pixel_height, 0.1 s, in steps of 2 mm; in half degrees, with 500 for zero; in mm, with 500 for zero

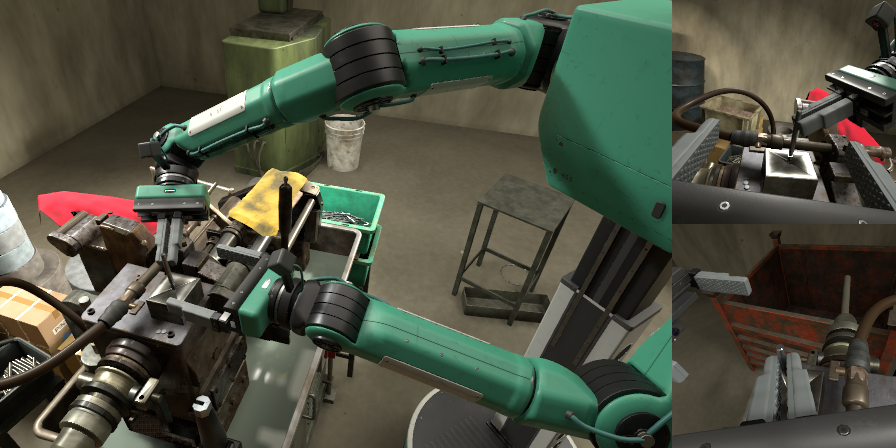R -250 458 502, 8 44 -89, -100 1 -8, 6. L -178 443 444, -94 3 35, 35 0 94, 110. Camera 1695, 2 61 79, 100 -4 0

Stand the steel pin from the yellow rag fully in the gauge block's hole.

R167257616500500500501 L202276626
